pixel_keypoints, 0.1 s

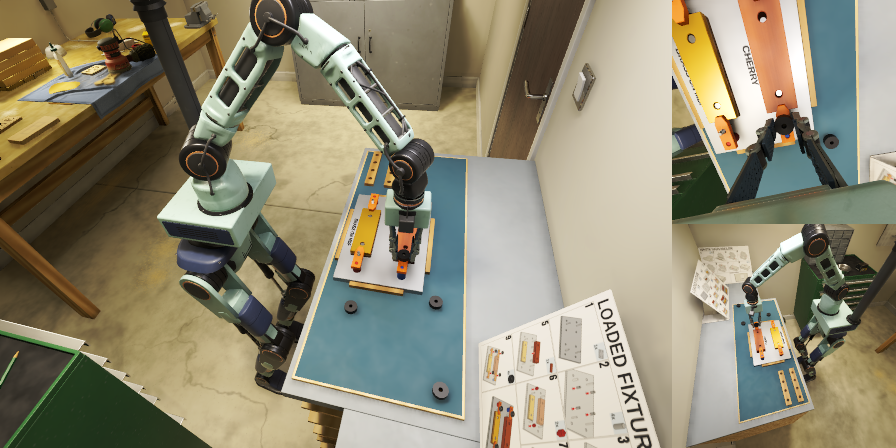R 169 70 885, 9 68 73, 98 8 -19, 30. Base. Camera 786, -8 -69 -72

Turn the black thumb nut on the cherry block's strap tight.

R569491499553539501580543497 B500500500
